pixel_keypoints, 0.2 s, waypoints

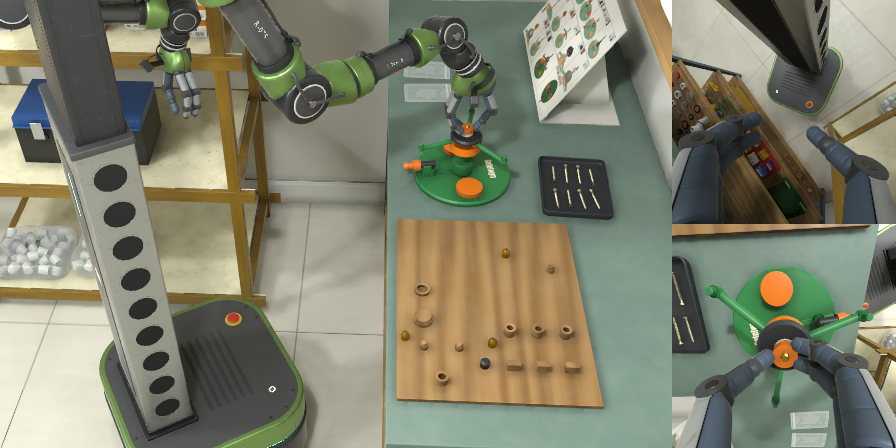R 286 -214 1851, 1 72 69, -100 0 1, 18, tips 0 -19 145, 12 16 146, -12 16 146. L -351 -262 1952, 10 93 35, -63 -21 75, 49, tips 0 34 146, 12 -32 146, -12 -33 147. Base. Camera 2118, -1 -72 -69

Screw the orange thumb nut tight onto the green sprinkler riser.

R636282500636353498625350502t500509497i500493498m500493498 L338249500338325501355330499t500500500i500500500m500499500 B500500500
